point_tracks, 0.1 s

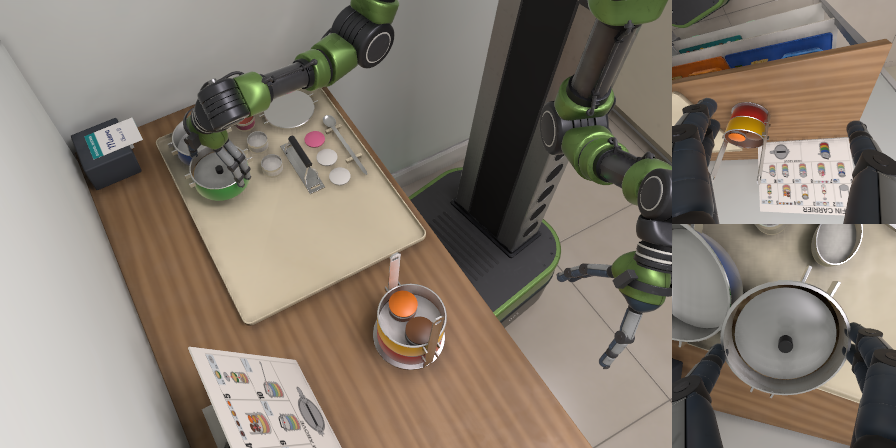R -253 -127 1334, 4 53 85, 85 43 -31, 118, tips 0 -67 146, 12 68 147, -12 68 147. L 402 146 994, -38 56 74, 19 83 -53, 126, tips 0 75 145, 12 -74 147, -12 -74 147. Base. Camera 1139, -4 -53 -85
0: (204.5, 126.6, 1.233)
1: (191.7, 151.0, 1.356)
2: (242.7, 176.9, 1.312)
3: (0.000, -0.067, 0.146)
4: (0.012, 0.068, 0.147)
5: (-0.012, 0.068, 0.147)
10: (642.7, 277.5, 0.906)
11: (606.3, 357.9, 0.956)
12: (569.1, 274.9, 1.033)
13: (0.000, 0.075, 0.145)
14: (0.012, -0.074, 0.147)
15: (-0.012, -0.074, 0.147)
base: (0.000, 0.000, 0.000)

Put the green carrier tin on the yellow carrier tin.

0: (212.6, 127.7, 1.207)
1: (200.2, 155.4, 1.326)
2: (249.5, 175.7, 1.292)
3: (0.000, -0.054, 0.149)
4: (0.012, 0.057, 0.150)
5: (-0.012, 0.056, 0.150)
10: (642.6, 277.3, 0.906)
11: (606.2, 357.7, 0.956)
12: (569.0, 274.8, 1.033)
